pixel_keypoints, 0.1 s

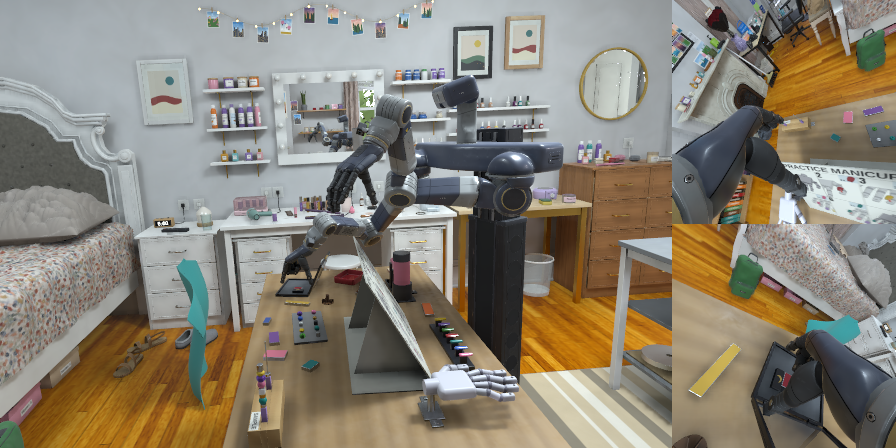R -142 205 1624, 5 97 22, -97 0 22, 65, tips 14 -6 125, 15 102 125, 6 44 74, -10 41 66, -21 39 59. L 41 -49 1054, 5 98 21, 87 -15 48, 96, tips 15 12 123, 21 -106 124, 4 -106 125, -13 -107 122, -28 -104 102. Base. Camera 595, -5 -98 -21

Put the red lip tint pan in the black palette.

R458541468472591467447588471t500496499i500501500m500500500r500500500l501500499 L514391500537463500495472500 B500500500
